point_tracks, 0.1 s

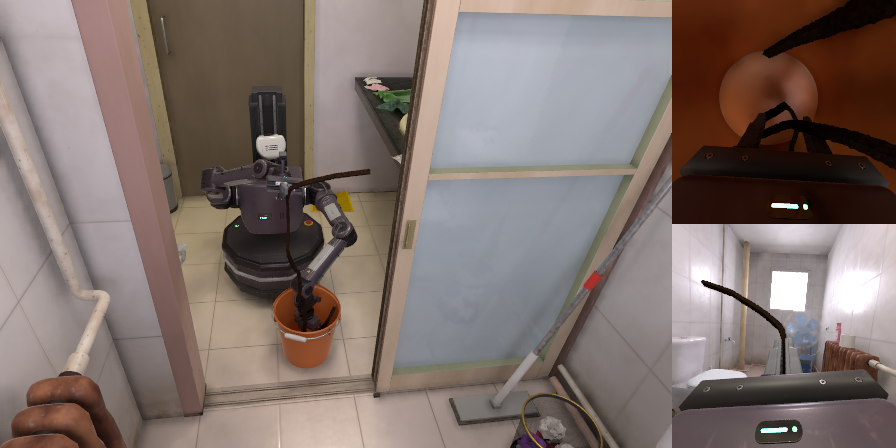R -140 -97 1273, 24 27 -93, -96 -7 -27, 4. L -113 487 1872, 8 85 52, 78 27 -56, 52. Camera 1556, 4 -83 -56
0: (282.5, 182.8, 1.385)
1: (291.7, 190.4, 1.276)
2: (283.7, 189.8, 1.270)
10: (305.6, 314.8, 1.809)
11: (315.2, 338.6, 1.852)
12: (302.8, 331.7, 1.892)

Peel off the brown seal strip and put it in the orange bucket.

0: (282.5, 182.8, 1.385)
1: (291.0, 190.4, 1.276)
2: (284.2, 189.8, 1.270)
10: (307.3, 318.3, 1.815)
11: (314.6, 341.3, 1.866)
12: (301.4, 333.9, 1.899)
